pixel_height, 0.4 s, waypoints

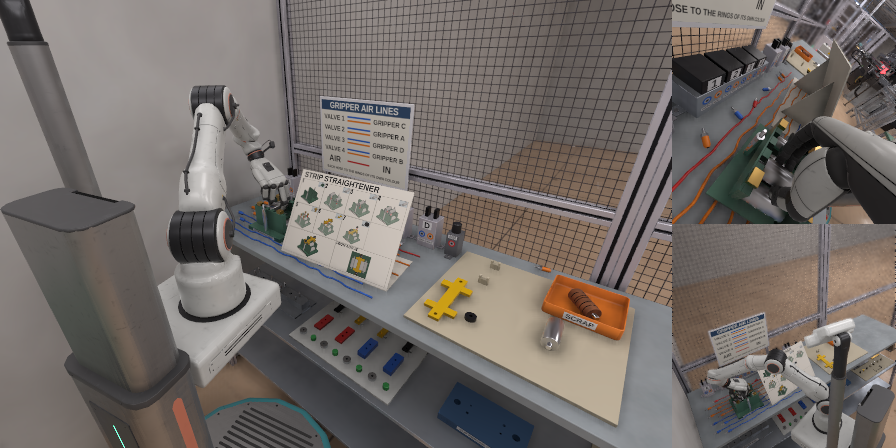R -252 553 1255, -8 100 6, 76 10 -65, 31, tips 22 40 176, 34 92 178, 10 93 178, -15 61 79, -31 60 72. Base. Camera 640, -1 45 89, 100 2 0

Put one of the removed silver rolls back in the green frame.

R275205084500500500485t501512497i499494499m499494498r500500500l501500500 B500500500
